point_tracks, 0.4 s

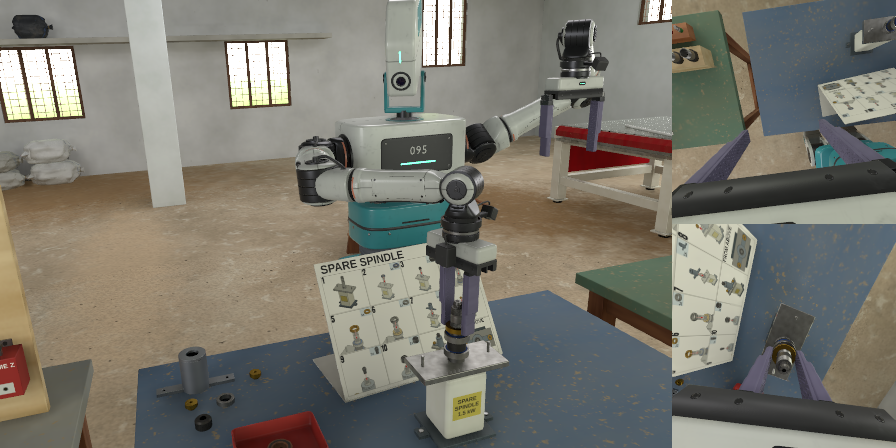R 224 182 976, 3 96 29, 52 23 -82, 42. L 557 -181 1265, 4 96 29, -94 13 -31, 128. Base. Camera 689, -4 -96 -29
0: (458.6, 260.6, 0.941)
1: (444.8, 315.2, 1.001)
2: (468.7, 328.0, 0.950)
10: (572.2, 96.2, 1.231)
11: (542.3, 150.3, 1.242)
12: (592.0, 145.0, 1.288)
base: (0.000, 0.000, 0.000)

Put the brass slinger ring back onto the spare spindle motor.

0: (458.5, 264.7, 0.943)
1: (442.2, 317.6, 1.009)
2: (471.8, 333.5, 0.946)
10: (572.3, 96.3, 1.231)
11: (542.3, 150.3, 1.242)
12: (592.1, 145.1, 1.288)
